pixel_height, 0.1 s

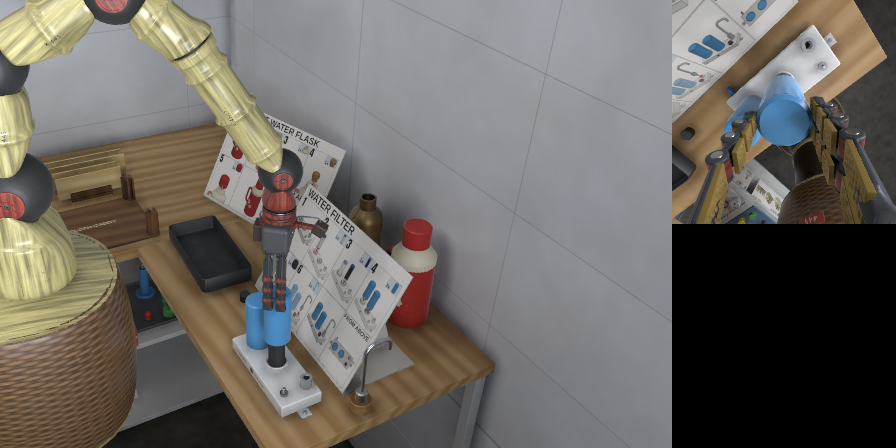R -68 922 1153, -1 100 -1, -11 -1 -99, 56. Camera 1156, 3 55 84, 100 -5 0

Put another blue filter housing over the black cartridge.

R276304199500500499488
